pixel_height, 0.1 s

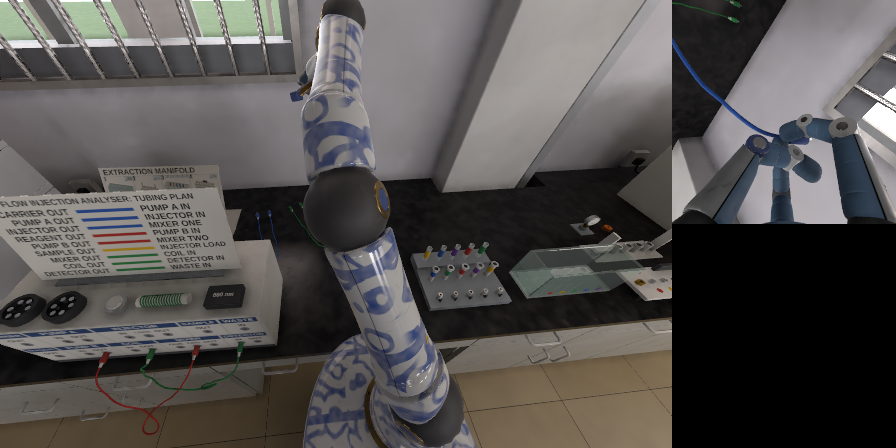R -44 228 674, -21 67 71, -19 -74 64, 14, tips 0 28 101, 8 -1 128, -8 0 129. Base. Head -5 47. Camera 748, 0 73 68, 100 0 0

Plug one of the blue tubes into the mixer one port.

R319082550511502503498t500500500i485500490m513499492
